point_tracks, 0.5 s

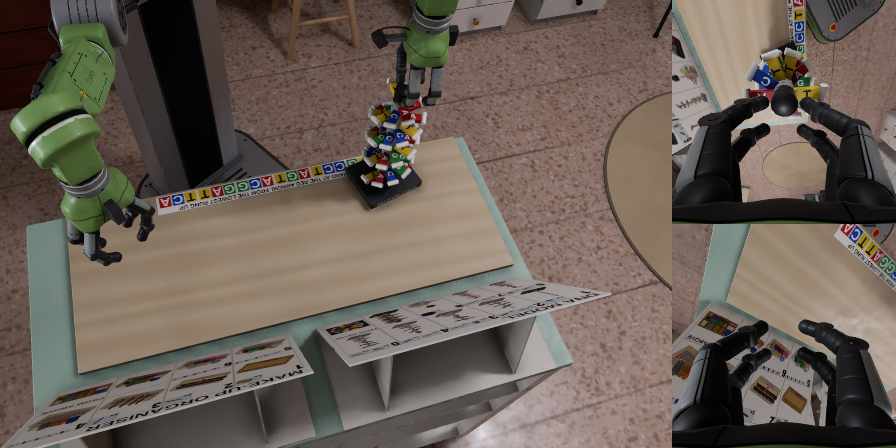R -329 21 889, -2 52 85, 66 -63 40, 33, tips 19 -24 146, 18 24 147, -18 24 147, -18 -24 146. L 138 -240 1031, -6 49 87, -14 -86 48, 34, tips 18 25 147, 18 -25 146, -18 -25 146, -18 24 146. Base. Camera 1063, 6 -49 -87
0: (93.9, 192.7, 0.786)
1: (105.7, 248.1, 0.878)
2: (133.7, 226.1, 0.899)
3: (0.019, -0.024, 0.146)
4: (0.018, 0.024, 0.147)
5: (-0.018, 0.024, 0.147)
6: (-0.018, -0.024, 0.146)
10: (425.9, 35.5, 0.927)
11: (409.7, 76.6, 1.044)
12: (415.8, 99.4, 1.018)
13: (0.018, 0.025, 0.147)
14: (0.018, -0.025, 0.146)
15: (-0.018, -0.025, 0.146)
16: (-0.018, 0.024, 0.146)
base: (0.000, 0.000, 0.000)

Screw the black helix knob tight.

0: (93.9, 192.7, 0.786)
1: (105.7, 248.1, 0.878)
2: (133.7, 226.0, 0.900)
4: (0.018, 0.024, 0.146)
10: (416.9, 29.3, 0.934)
11: (390.2, 78.0, 1.041)
12: (419.3, 85.7, 1.036)
14: (0.018, -0.025, 0.147)
15: (-0.018, -0.024, 0.146)
16: (-0.018, 0.025, 0.146)
